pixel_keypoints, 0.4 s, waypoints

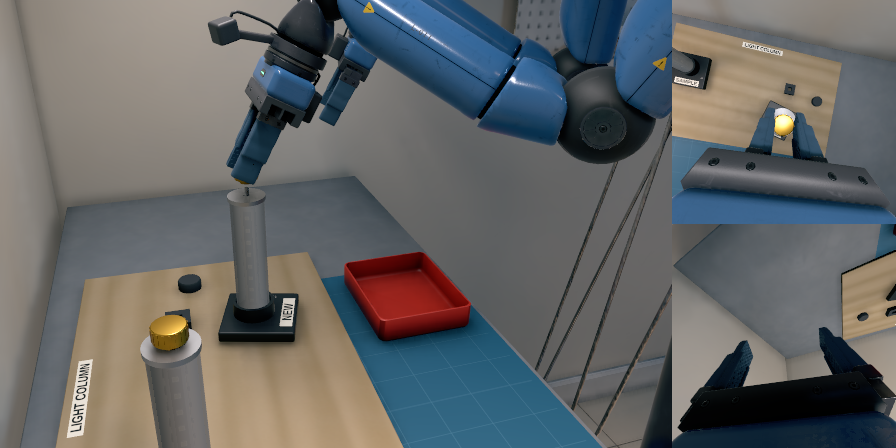R -11 -199 1071, -47 80 37, 1 43 -90, 94. L -109 -69 737, -45 86 25, -29 -41 87, 27. Base. Camera 484, 0 -90 -43

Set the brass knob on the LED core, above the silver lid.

R527231500 L452277501405407497411425505 B500500500
